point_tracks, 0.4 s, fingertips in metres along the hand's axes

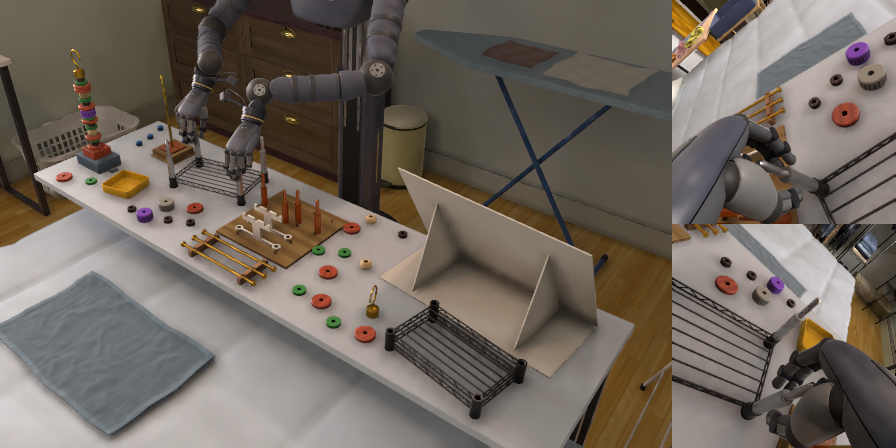R -413 -258 1937, 0 82 57, -55 47 -69, 22, tips 15 29 124, 24 66 125, 6 66 126, -10 40 66, -22 39 59. L -262 -139 1758, -1 82 57, 44 -51 74, 22, tips 15 -28 125, 24 -65 125, 6 -65 125, -10 -41 65, -22 -40 58. Base. Camera 982, 0 -82 -57
0: (191.1, 98.6, 1.868)
1: (200.9, 133.4, 1.951)
2: (191.1, 138.9, 1.922)
3 thumb: (0.015, 0.029, 0.124)
4 index: (0.024, 0.066, 0.125)
5 middle: (0.006, 0.066, 0.126)
6 ring: (-0.010, 0.040, 0.066)
7 little: (-0.022, 0.039, 0.059)
10: (234.6, 131.4, 1.690)
11: (242.1, 168.1, 1.774)
12: (233.5, 175.1, 1.742)
13 thumb: (0.015, -0.028, 0.125)
14 index: (0.024, -0.065, 0.125)
15 middle: (0.006, -0.065, 0.125)
16 ring: (-0.010, -0.041, 0.065)
17 little: (-0.022, -0.040, 0.058)
base: (0.000, 0.000, 0.000)

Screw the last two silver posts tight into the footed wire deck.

0: (190.1, 98.2, 1.867)
1: (197.4, 132.6, 1.953)
2: (192.8, 139.1, 1.918)
5 middle: (0.006, 0.065, 0.125)
7 little: (-0.022, 0.039, 0.060)
10: (234.0, 131.7, 1.691)
11: (238.4, 168.0, 1.776)
12: (236.9, 175.8, 1.741)
16 ring: (-0.010, -0.041, 0.066)
17 little: (-0.021, -0.040, 0.059)
